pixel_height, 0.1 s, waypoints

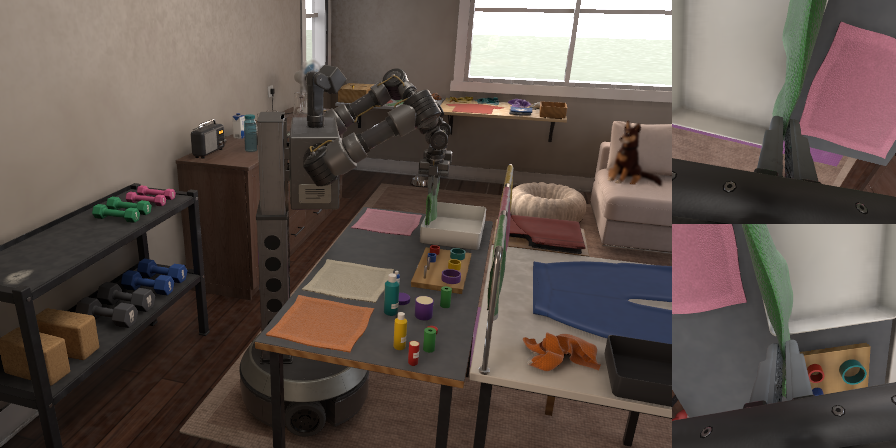R 375 701 2138, -1 100 0, 97 1 -24, 6. L 415 701 2293, 0 100 0, -97 0 24, 5. Base. Camera 906, 0 36 93, 100 -1 0

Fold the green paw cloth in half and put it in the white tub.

R432190204500502499501 L437178204500502500497 B501500500
